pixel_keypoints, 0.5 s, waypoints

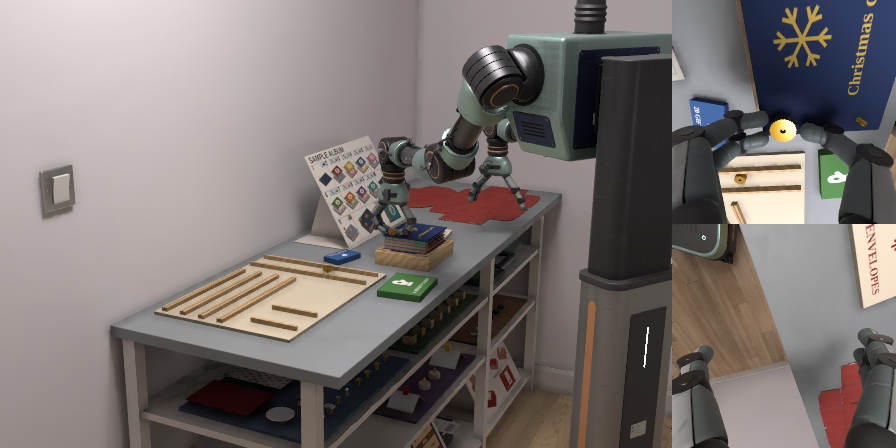R 478 -62 2582, 3 96 29, -74 -17 65, 126, tips 0 -86 139, 12 85 140, -12 85 140. L 156 27 2387, 0 97 26, 82 15 -55, 30, tips 0 25 129, 12 -23 131, -12 -23 131. Base. Camera 741, 0 -96 -26

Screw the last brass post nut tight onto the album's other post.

R659409500680473500638462501t500500500i500500500m500500500 L555450500564511512545516488t500500500i500499500m500500500 B500500500
